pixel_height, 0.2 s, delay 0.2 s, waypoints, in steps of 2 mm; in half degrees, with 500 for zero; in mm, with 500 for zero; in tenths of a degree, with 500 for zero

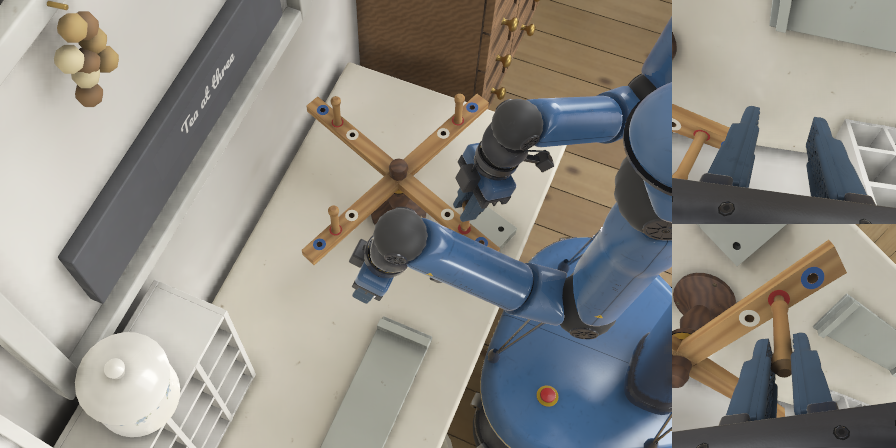R 138 1346 716, -28 95 -11, 35 -1 -94, 17. L -29 1342 582, -22 97 11, -43 0 -90, 40. Base. Camera 2239, -5 89 46, 100 6 0

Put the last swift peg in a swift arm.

R465208444501500501491 L368281449 B500500500
